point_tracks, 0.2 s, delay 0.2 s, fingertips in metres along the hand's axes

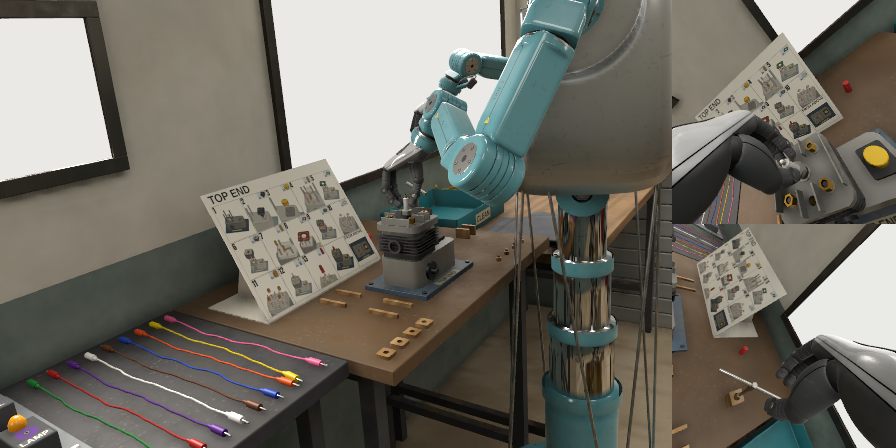R 263 -233 1602, 11 96 26, -99 9 8, 29, tips 15 25 124, 21 69 125, 4 69 126. L 153 -50 1276, 11 96 27, 89 3 -45, 12, tips 15 -33 124, 24 -61 125, 7 -60 125. Base. Camera 498, -10 -96 -26
0: (427.5, 94.5, 1.571)
1: (439.2, 137.7, 1.600)
2: (421.2, 139.5, 1.604)
3 thumb: (0.015, 0.025, 0.124)
4 index: (0.021, 0.069, 0.125)
5 middle: (0.004, 0.069, 0.126)
10: (400.2, 146.2, 1.244)
11: (411.3, 200.3, 1.269)
12: (397.3, 200.2, 1.284)
13 thumb: (0.015, -0.033, 0.124)
14 index: (0.024, -0.061, 0.125)
15 middle: (0.007, -0.060, 0.125)
base: (0.000, 0.000, 0.000)

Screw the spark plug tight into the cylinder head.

0: (427.4, 94.5, 1.571)
1: (439.1, 137.8, 1.601)
2: (421.2, 139.5, 1.605)
3 thumb: (0.015, 0.024, 0.124)
10: (400.5, 146.6, 1.244)
11: (410.3, 200.2, 1.275)
12: (398.9, 201.2, 1.277)
13 thumb: (0.015, -0.032, 0.124)
14 index: (0.024, -0.052, 0.125)
15 middle: (0.007, -0.052, 0.125)
